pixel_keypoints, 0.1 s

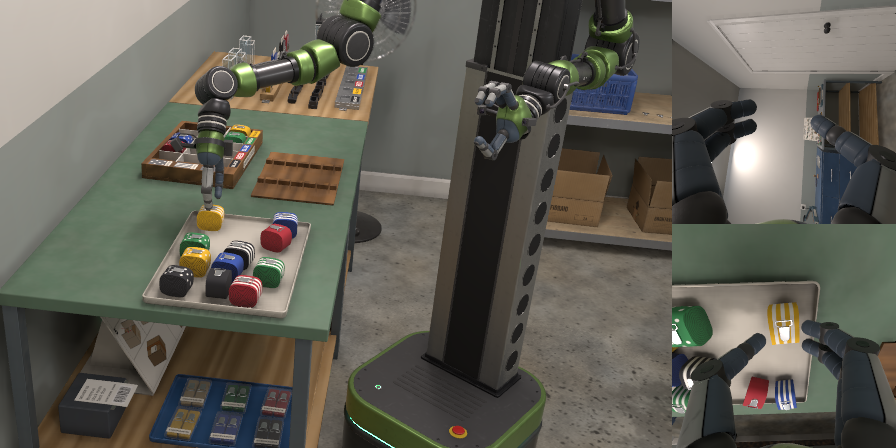R -270 -58 1818, -7 89 45, 3 -45 89, 39, tips 0 -29 146, 12 27 146, -12 27 147. L 266 -189 1550, -67 13 -73, -10 96 25, 55, tips 0 37 135, 12 -35 135, -12 -36 136. Base. Camera 845, 7 -89 -44

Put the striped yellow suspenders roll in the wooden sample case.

R375383501371470499377451502t500498500i500502500m500502500 L676342500640374499645318500t500500500i500500500m500500500 B500500500
